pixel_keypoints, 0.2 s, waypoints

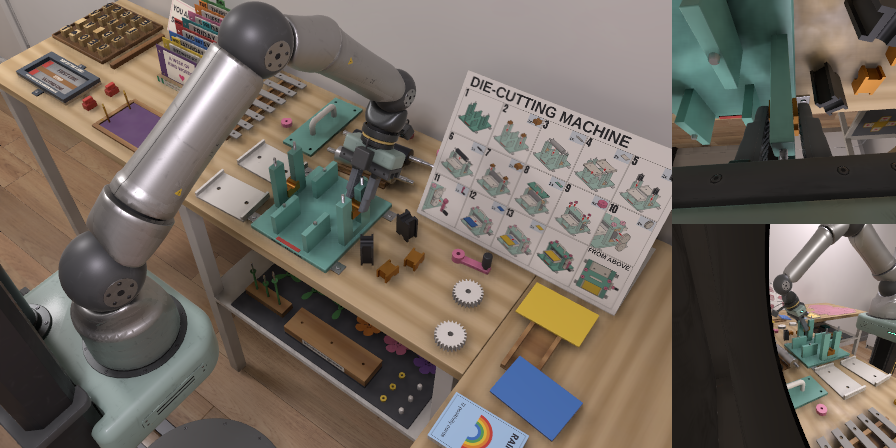R 40 -42 1237, -29 88 39, 78 45 -44, 25. Camera 981, -5 -67 -74

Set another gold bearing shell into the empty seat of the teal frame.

R543383514513463503528475505
